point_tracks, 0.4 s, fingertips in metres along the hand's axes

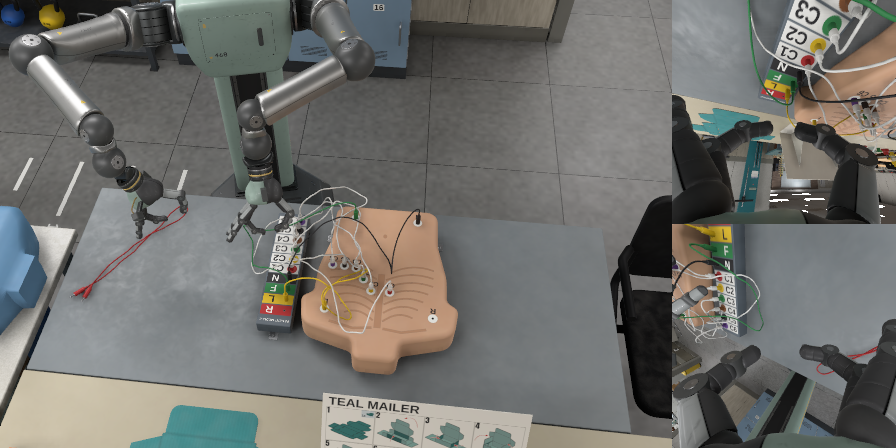R -421 -20 1741, 49 54 68, -87 38 32, 41, tips 0 -35 133, 23 102 129, 0 24 131, -23 102 129. L -166 23 1709, 12 93 34, 98 -17 10, 22, tips 0 20 129, 23 -103 129, 0 -19 131, -23 -103 129. Base. Camera 1571, -2 -59 -81
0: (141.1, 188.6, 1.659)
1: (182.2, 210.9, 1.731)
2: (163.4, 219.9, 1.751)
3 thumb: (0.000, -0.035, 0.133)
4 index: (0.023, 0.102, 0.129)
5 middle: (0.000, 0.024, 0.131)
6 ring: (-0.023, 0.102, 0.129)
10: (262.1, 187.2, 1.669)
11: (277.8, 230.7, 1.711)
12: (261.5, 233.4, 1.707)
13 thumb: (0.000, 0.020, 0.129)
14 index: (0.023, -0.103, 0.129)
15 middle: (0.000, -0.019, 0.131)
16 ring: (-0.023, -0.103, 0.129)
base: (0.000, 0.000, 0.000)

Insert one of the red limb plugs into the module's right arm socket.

0: (142.0, 173.1, 1.741)
1: (168.5, 200.3, 1.832)
2: (153.1, 202.0, 1.840)
3 thumb: (0.000, -0.026, 0.129)
4 index: (0.023, 0.103, 0.129)
5 middle: (0.000, 0.017, 0.131)
10: (262.2, 187.2, 1.669)
11: (277.9, 230.6, 1.712)
12: (261.4, 233.4, 1.707)
13 thumb: (0.000, 0.021, 0.129)
14 index: (0.023, -0.102, 0.129)
